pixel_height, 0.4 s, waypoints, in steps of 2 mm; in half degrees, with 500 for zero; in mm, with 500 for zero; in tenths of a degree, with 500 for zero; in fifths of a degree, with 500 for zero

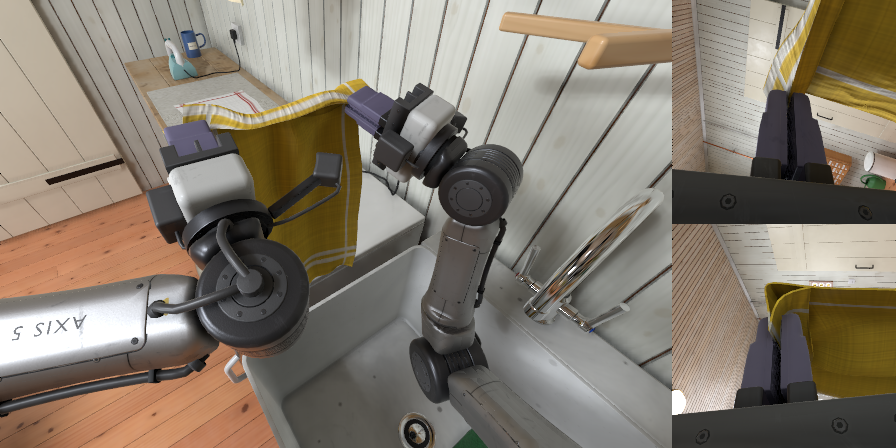R 33 166 376, -75 -26 61, -16 96 23, 3. L -138 151 260, -48 -27 83, -16 96 22, 3. Base. Head -25 45. Camera 1436, 0 71 70, 100 0 0

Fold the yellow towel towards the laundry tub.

R361108631500501500497 L191145639500499499497 B500500500 E505497
